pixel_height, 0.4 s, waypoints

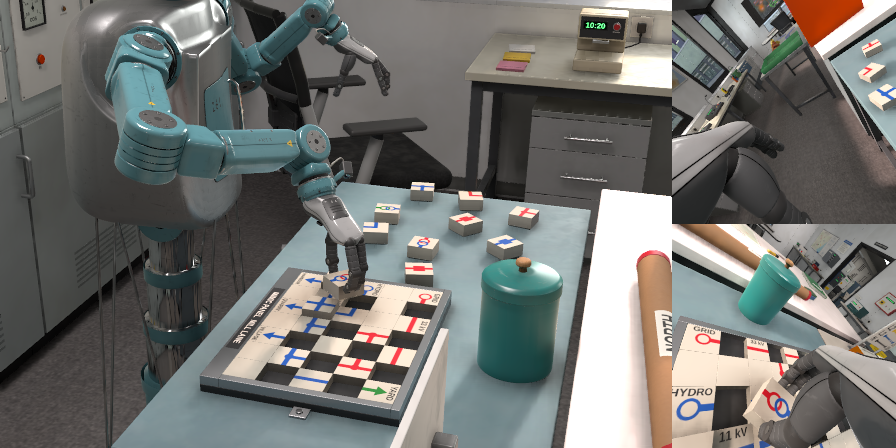R 19 702 1436, 0 100 0, 52 0 -85, 44, tips 15 16 124, 21 75 125, 4 75 125. L 65 607 2261, 0 100 0, -99 0 -14, 96, tips 15 12 123, 21 -106 124, 4 -106 125. Base. Camera 789, 0 39 92, 100 -1 0

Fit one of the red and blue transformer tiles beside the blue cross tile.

R341288086499555500485t503535490i499476493m500487496 L360090182 B500500500
